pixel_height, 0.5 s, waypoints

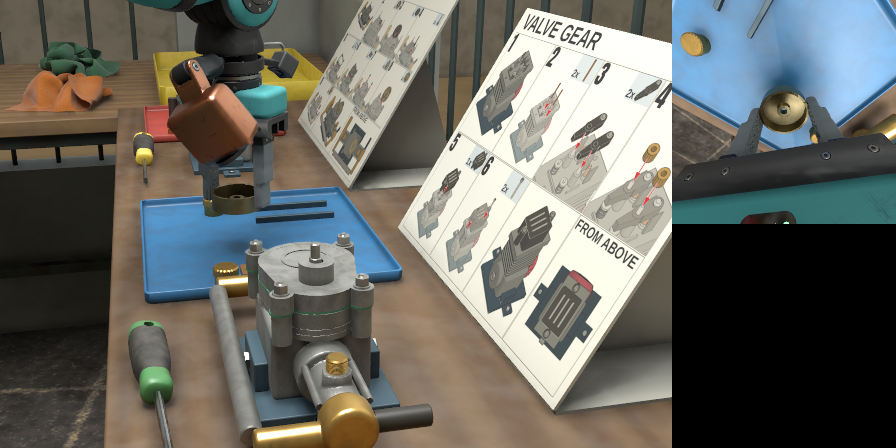R -112 299 918, 0 100 0, 90 0 -43, 56. Camera 373, 0 35 94, 100 0 0

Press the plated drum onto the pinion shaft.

R276190135499500500490
